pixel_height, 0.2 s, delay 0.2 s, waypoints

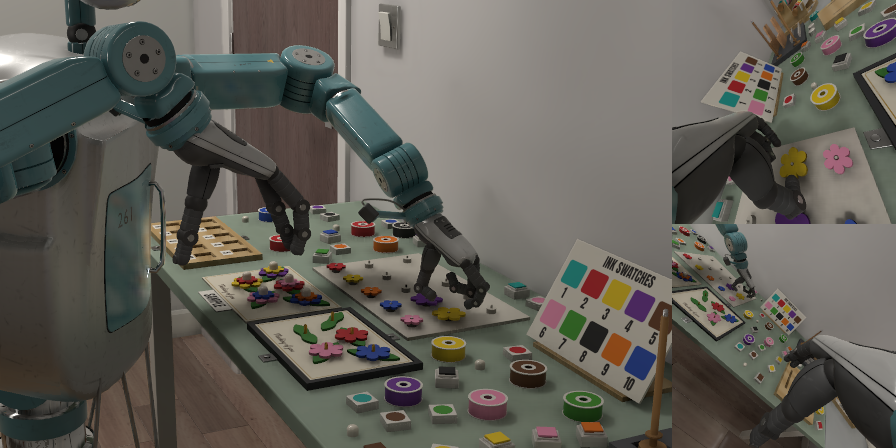R -98 301 993, 0 100 0, 91 0 41, 96, tips 15 -12 123, 21 106 124, 4 106 125. L 174 537 1462, 0 100 0, -81 0 59, 31, tips 15 -15 108, 16 -79 108, 6 -44 74. Base. Camera 564, 0 27 96, 100 0 0

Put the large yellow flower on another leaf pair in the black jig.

R237246263 L449313015500500500499t500499500i500501500m500500499 B500500500
